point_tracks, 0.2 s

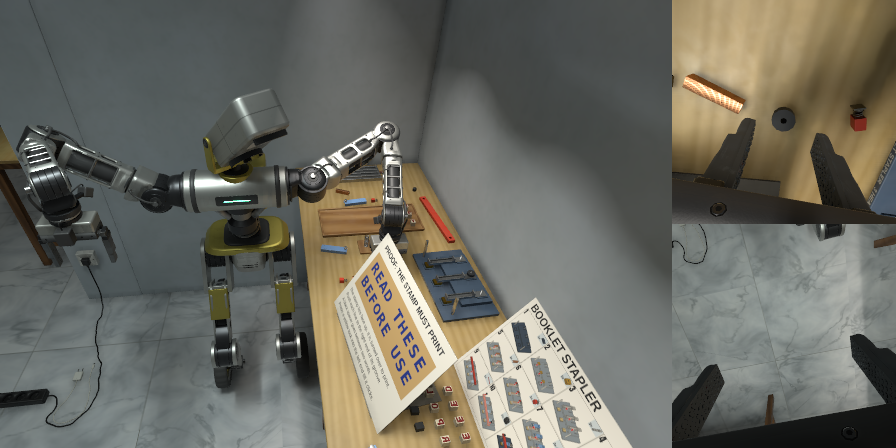R -586 81 962, -3 78 63, 99 -7 14, 110. L 161 139 1342, -4 78 62, 99 -5 13, 49. Base. Camera 1009, 4 -78 -63
0: (65.5, 217.1, 0.887)
1: (54.6, 259.8, 0.953)
2: (114.2, 255.2, 0.972)
10: (388.5, 237.7, 1.268)
11: (394.5, 264.9, 1.347)
12: (373.8, 266.3, 1.338)
base: (0.000, 0.000, 0.000)

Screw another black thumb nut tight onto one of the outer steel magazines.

10: (388.4, 239.4, 1.271)
11: (393.8, 266.4, 1.350)
12: (374.4, 267.8, 1.342)
